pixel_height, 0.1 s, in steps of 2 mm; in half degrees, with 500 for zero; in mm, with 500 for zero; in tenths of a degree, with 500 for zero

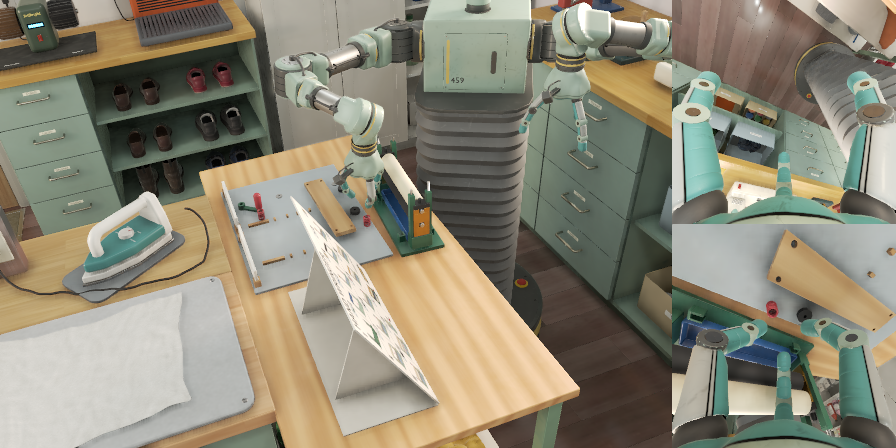R -7 879 1309, -5 98 19, -29 -20 94, 44, tips 0 -30 147, 26 15 146, -26 15 146. L 449 721 1282, 0 100 0, -97 0 23, 142, tips 0 82 147, 71 -41 147, -71 -41 147. Base. Camera 1875, -5 59 80, 100 9 0

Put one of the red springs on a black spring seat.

R363197492500499501499t500500499i500500500m500500500 L560128577500500500500 B500500500
